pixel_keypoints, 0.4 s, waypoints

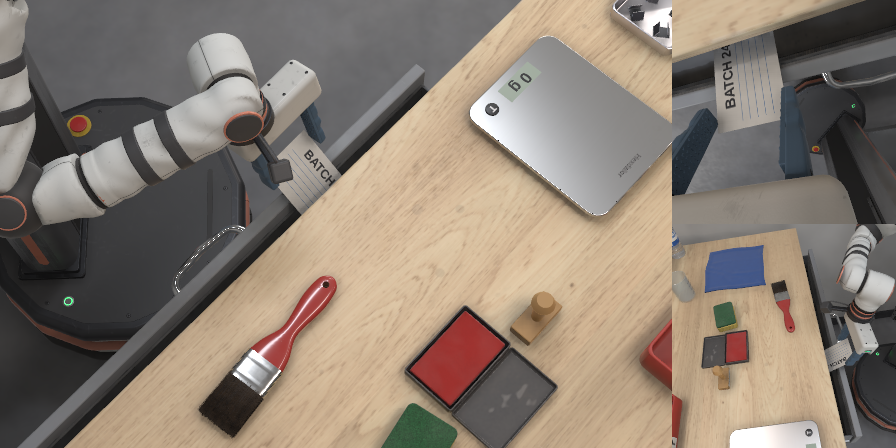R -80 -61 1407, 22 52 83, -67 70 -26, 75. Camera 2182, -1 -38 -92

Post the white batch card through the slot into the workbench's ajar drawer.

R425381516477434510431502512
